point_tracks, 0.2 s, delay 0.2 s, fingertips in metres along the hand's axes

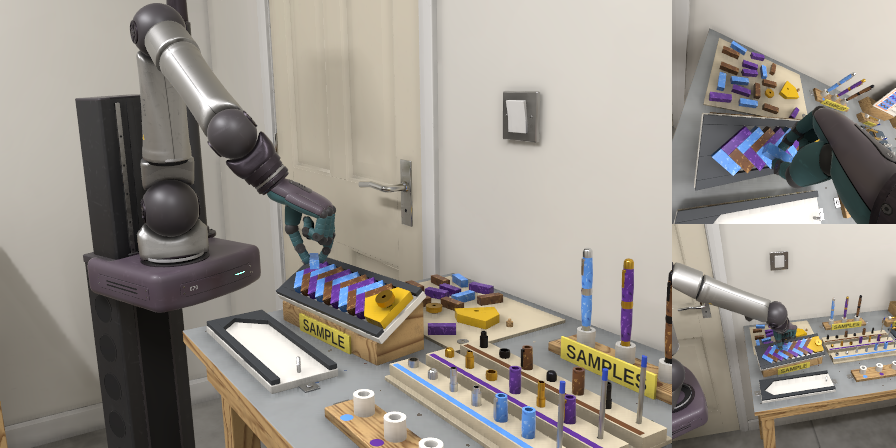R -37 52 1164, 5 97 22, 100 -6 2, 2, tips 16 36 124, 16 61 125, 7 45 63, -10 43 56, -22 42 50. Base. Camera 1295, -4 -97 -22
0: (307.9, 182.5, 1.138)
1: (305.4, 255.2, 1.164)
2: (319.0, 254.4, 1.165)
3 thumb: (0.016, 0.036, 0.124)
4 index: (0.016, 0.061, 0.125)
5 middle: (0.007, 0.045, 0.063)
6 ring: (-0.010, 0.043, 0.056)
7 little: (-0.022, 0.042, 0.050)
base: (0.000, 0.000, 0.000)

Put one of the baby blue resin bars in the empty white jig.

0: (248.7, 220.0, 1.146)
1: (247.8, 290.9, 1.175)
2: (259.3, 291.3, 1.170)
3 thumb: (0.017, 0.048, 0.120)
4 index: (0.017, 0.049, 0.122)
6 ring: (-0.011, 0.043, 0.056)
